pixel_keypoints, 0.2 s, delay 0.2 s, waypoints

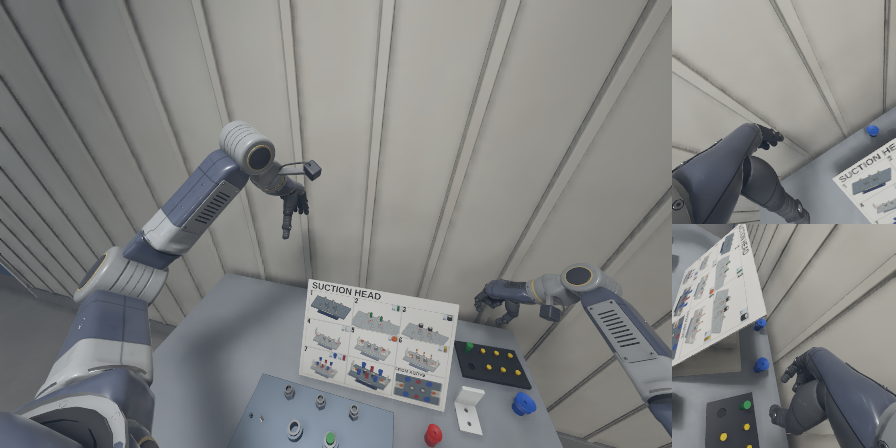R 435 255 635, 0 85 53, -63 -42 66, 21, tips 15 22 124, 15 72 125, 7 43 74, -10 41 66, -22 39 60. L -102 -7 568, 0 84 54, -25 52 -82, 96, tips 15 12 123, 21 -106 124, 4 -106 125, -13 -107 122, -28 -104 102. Base. Camera 767, 0 -84 -54

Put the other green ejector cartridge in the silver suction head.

R654626592647674579632653590t500500500i500499500m500500500r500500500l500500500 L454427501 B500500500
